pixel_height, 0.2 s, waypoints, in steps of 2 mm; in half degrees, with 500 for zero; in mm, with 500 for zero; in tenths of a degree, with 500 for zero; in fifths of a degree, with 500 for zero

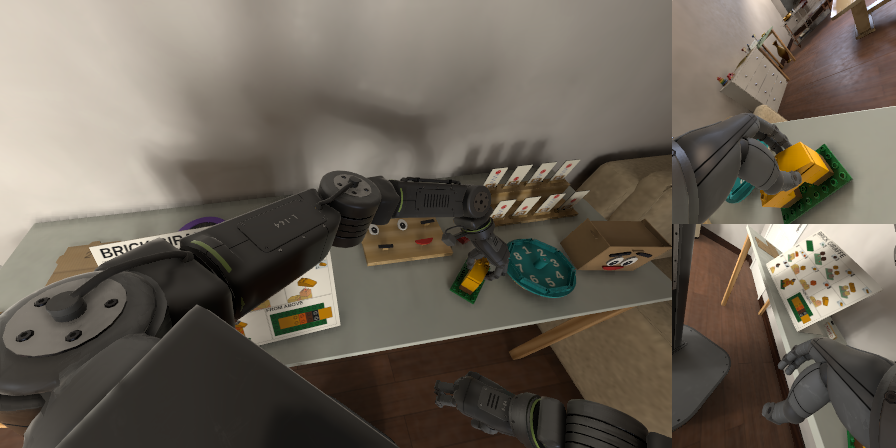R 211 559 41, -1 100 0, -82 0 58, 47, tips 13 9 104, 20 68 105, 5 69 105, -9 34 55, -18 32 50. L 347 562 318, 5 100 1, -79 3 61, 26, tips 12 -19 105, 20 -57 105, 5 -57 105, -9 -36 47, -17 -32 46. Base. Head 31 50. Camera 1405, 0 77 64, 100 0 0

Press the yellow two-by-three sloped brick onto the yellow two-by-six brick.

R457410423t500499500i500500500m500500500r500500500l500500500 L479270420500500500485t502476493i499512496m500512496r500501500l501500500 B500500500
